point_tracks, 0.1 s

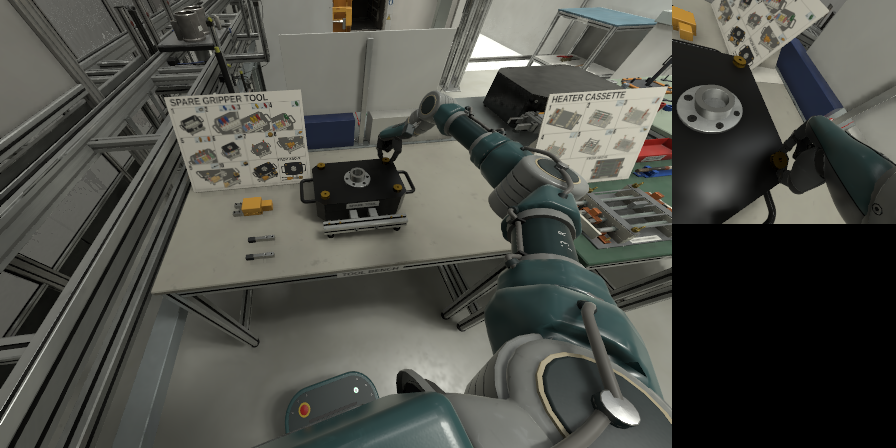R 169 -221 761, -2 62 79, -74 -53 40, 8, tips 7 30 123, 16 62 126, 6 44 73, -10 41 65, -21 40 59. Base. Head -17 52. Camera 1421, 0 -61 -79
0: (392.5, 123.8, 0.666)
1: (388.1, 159.7, 0.755)
2: (381.3, 156.2, 0.767)
3: (0.007, 0.030, 0.123)
4: (0.016, 0.062, 0.126)
5: (0.006, 0.044, 0.073)
6: (-0.010, 0.041, 0.065)
7: (-0.021, 0.040, 0.059)
base: (0.000, 0.000, 0.000)
head: (-0.295, 0.908)

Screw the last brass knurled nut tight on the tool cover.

0: (392.2, 124.4, 0.667)
1: (388.8, 160.6, 0.754)
2: (380.5, 156.4, 0.768)
3: (0.016, 0.023, 0.124)
4: (0.016, 0.068, 0.126)
